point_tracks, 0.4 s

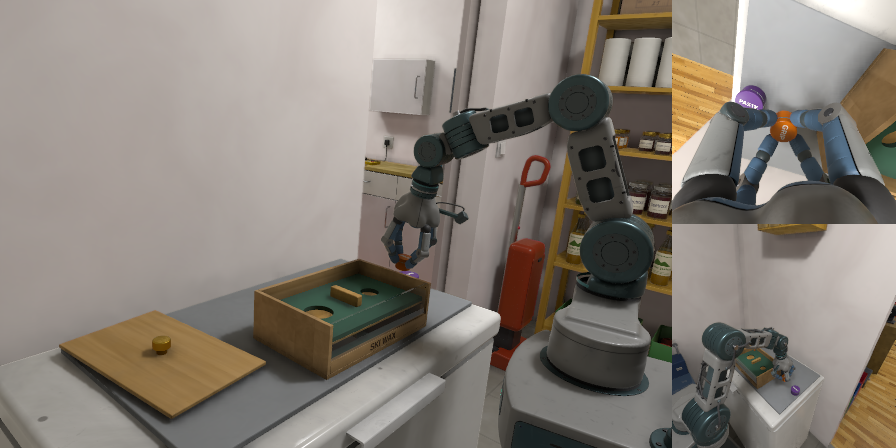R 161 76 1162, -19 89 41, -91 0 -42, 31, tips 0 -25 156, 25 0 157, 0 24 156, -25 0 157. Base. Camera 465, 6 -97 -25
0: (417.0, 209.0, 1.113)
1: (413.0, 255.0, 1.173)
2: (394.7, 255.6, 1.151)
3: (0.000, -0.025, 0.156)
4: (0.025, 0.000, 0.157)
5: (0.000, 0.024, 0.156)
6: (-0.025, 0.000, 0.157)
base: (0.000, 0.000, 0.000)

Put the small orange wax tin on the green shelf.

0: (411.5, 196.8, 1.024)
1: (397.4, 244.3, 1.088)
2: (384.2, 244.2, 1.070)
3: (0.000, -0.017, 0.153)
4: (0.010, 0.000, 0.150)
5: (0.000, 0.010, 0.150)
6: (-0.010, 0.000, 0.151)
